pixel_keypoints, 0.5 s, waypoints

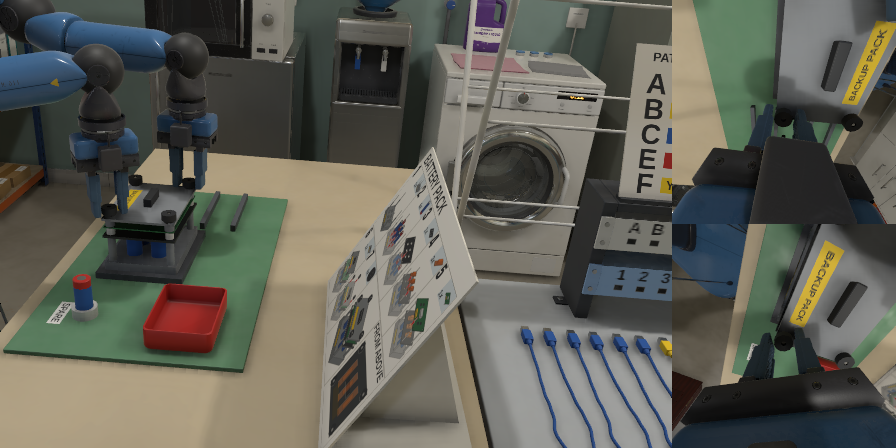R -370 -29 1113, -7 90 43, 87 -16 47, 31. L -266 -80 1236, -7 90 43, -99 -12 8, 31. Base. Camera 1414, 7 -90 -43

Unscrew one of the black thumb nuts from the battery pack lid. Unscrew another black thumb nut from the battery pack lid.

R268369500264467522285480479 L352338500352425516356441484 B500500500
